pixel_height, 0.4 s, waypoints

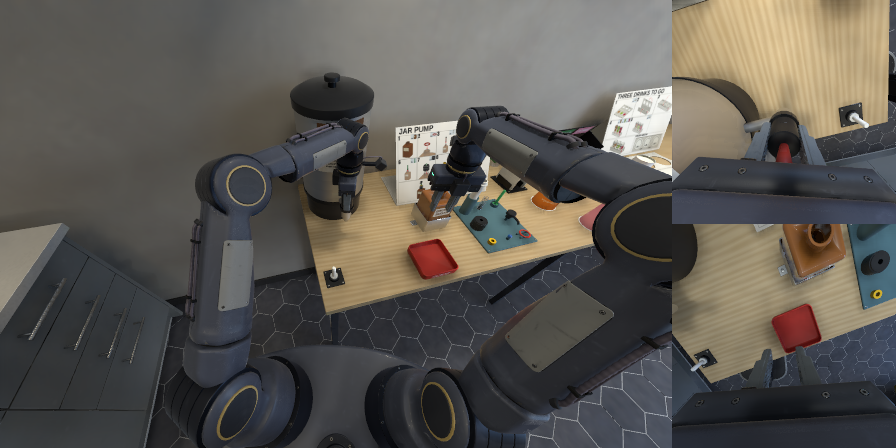R 286 436 428, 0 100 0, 100 0 -6, 32. L 35 503 514, 0 100 0, -11 0 -99, 36. Base. Camera 671, 0 77 64, 100 0 0

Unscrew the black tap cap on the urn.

R440205236 L346201169500465500490 B500500500
